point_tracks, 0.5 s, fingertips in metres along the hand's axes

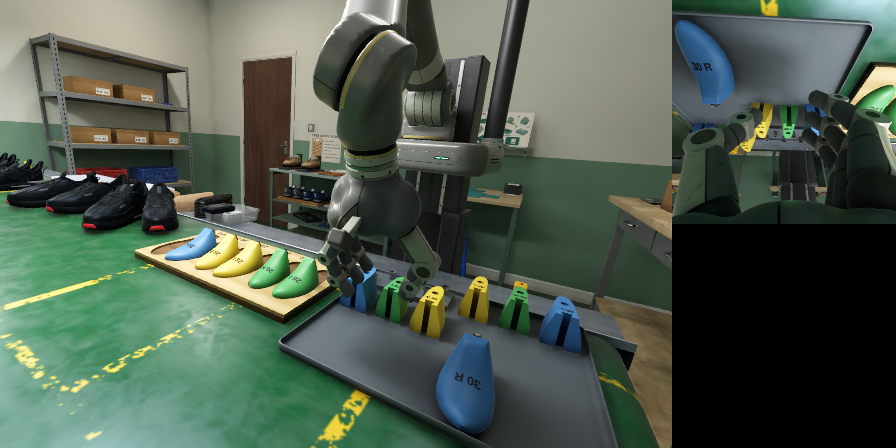R 66 81 462, 13 83 55, -84 -19 50, 58, tips 0 -42 176, 30 40 178, 0 39 178, -30 39 178. Base. Camera 317, 7 -96 -26
0: (374.2, 208.9, 0.396)
1: (404.8, 286.0, 0.442)
2: (356.4, 271.1, 0.481)
3 thumb: (0.000, -0.042, 0.176)
4 index: (0.030, 0.040, 0.178)
5 middle: (0.000, 0.039, 0.178)
6 ring: (-0.030, 0.039, 0.178)
base: (0.000, 0.000, 0.000)

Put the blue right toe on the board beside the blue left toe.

0: (466.2, 239.5, 0.329)
1: (491.8, 326.3, 0.375)
2: (427.1, 305.5, 0.414)
5 middle: (0.000, 0.040, 0.178)
